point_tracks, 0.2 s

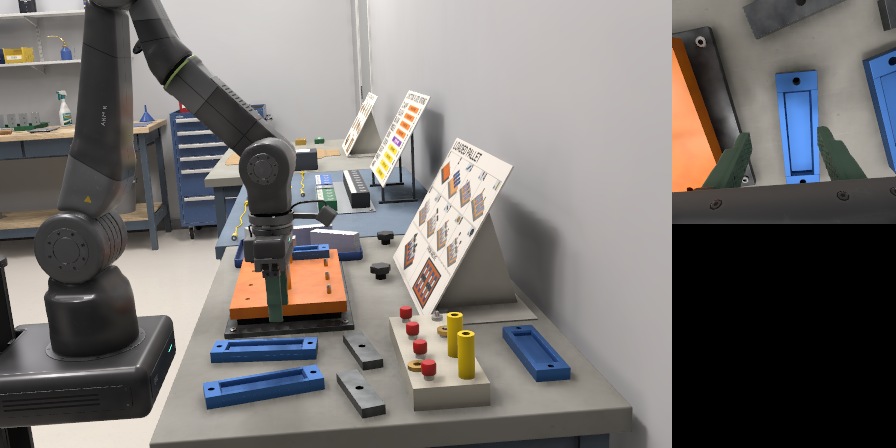R -90 128 1132, 6 97 24, -4 24 -97, 64. Base. Camera 454, -6 -97 -23
0: (271.8, 230.9, 1.103)
1: (280.8, 295.4, 1.173)
2: (274.4, 314.2, 1.091)
base: (0.000, 0.000, 0.000)

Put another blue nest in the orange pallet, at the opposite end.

0: (276.3, 242.6, 1.091)
1: (285.4, 307.7, 1.159)
2: (279.2, 327.0, 1.077)
